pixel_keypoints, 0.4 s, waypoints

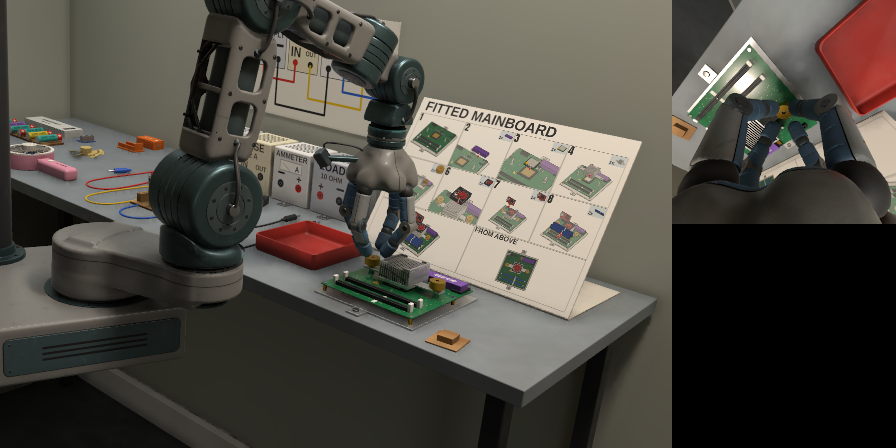R 61 30 1300, -9 95 30, 57 -19 80, 25, tips 0 -22 157, 22 0 158, 0 22 158, -22 0 158. Base. Camera 469, 9 -95 -29

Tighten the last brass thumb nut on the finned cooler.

R545424502538539499535526504t500500500i500500500m500501500r499500500 B500500500
